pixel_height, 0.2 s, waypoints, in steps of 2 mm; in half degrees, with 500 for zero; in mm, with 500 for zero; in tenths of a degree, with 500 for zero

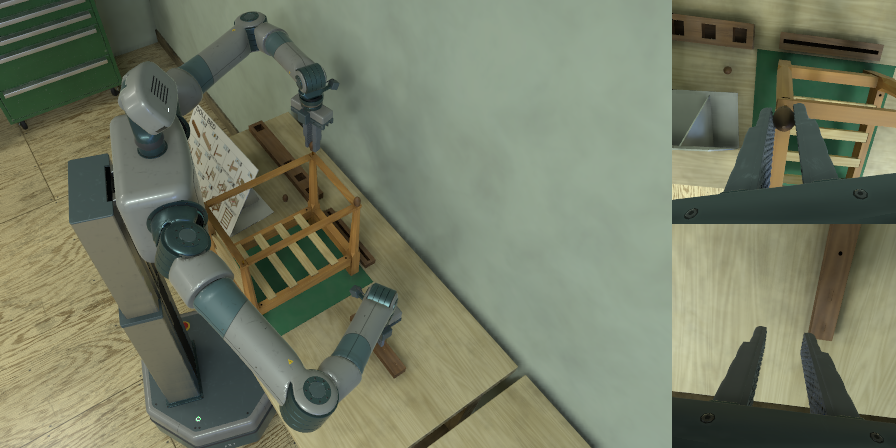R 131 1478 682, 0 100 0, 83 0 56, 36. L -51 1274 1262, 0 100 0, 76 0 -65, 21. Base. Camera 2448, 1 80 60, 100 -2 0

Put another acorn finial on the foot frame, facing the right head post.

R372345485500500500500 L312145586500500500479 B500500500
